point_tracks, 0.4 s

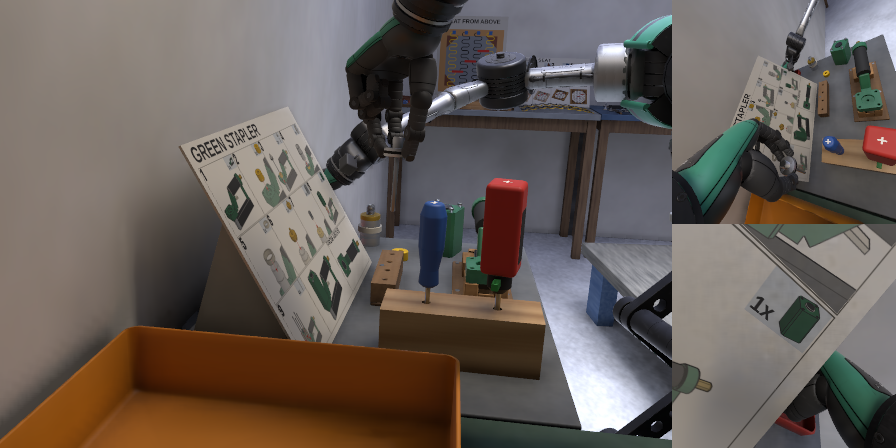R -71 21 1235, -16 94 30, -96 -21 16, 22, tips 15 30 124, 21 65 125, 4 69 126, -12 62 122, -28 64 109. L 66 -84 727, -4 98 18, 44 18 -88, 23, tips 15 -23 124, 24 -60 126, 6 -62 125, -11 -43 56, -22 -42 51. Base. Camera 1186, 2 -96 -27
0: (305.7, 171.5, 1.199)
1: (307.4, 237.1, 1.232)
2: (285.3, 232.1, 1.239)
3: (0.015, 0.030, 0.124)
4: (0.021, 0.065, 0.125)
5: (0.004, 0.069, 0.126)
6: (-0.012, 0.062, 0.122)
7: (-0.028, 0.064, 0.109)
10: (402.7, 29.5, 0.705)
11: (406.4, 146.4, 0.708)
12: (385.8, 143.2, 0.746)
13: (0.015, -0.023, 0.124)
14: (0.024, -0.060, 0.126)
15: (0.006, -0.062, 0.125)
16: (-0.011, -0.043, 0.056)
17: (-0.022, -0.042, 0.051)
base: (0.000, 0.000, 0.000)

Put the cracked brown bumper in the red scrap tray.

0: (306.1, 172.9, 1.199)
1: (303.8, 237.5, 1.234)
2: (289.8, 234.3, 1.238)
3: (0.016, 0.038, 0.122)
4: (0.021, 0.064, 0.125)
5: (0.004, 0.061, 0.123)
10: (402.5, 29.5, 0.705)
11: (402.4, 145.7, 0.715)
12: (389.1, 143.7, 0.739)
13: (0.016, -0.031, 0.122)
14: (0.023, -0.056, 0.124)
15: (0.006, -0.058, 0.123)
17: (-0.021, -0.041, 0.052)
